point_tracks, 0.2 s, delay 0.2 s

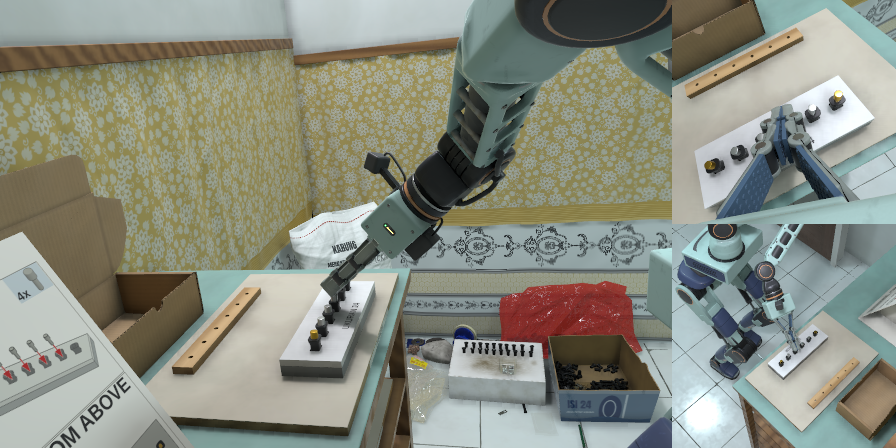R -1 83 803, -58 60 56, 48 -31 82, 0. Base. Camera 396, -11 -95 -29
0: (387.5, 231.4, 0.736)
1: (331.2, 283.7, 0.795)
2: (338.0, 278.3, 0.811)
base: (0.000, 0.000, 0.000)

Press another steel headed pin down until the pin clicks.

0: (387.4, 235.2, 0.737)
1: (332.0, 288.0, 0.796)
2: (338.7, 282.4, 0.812)
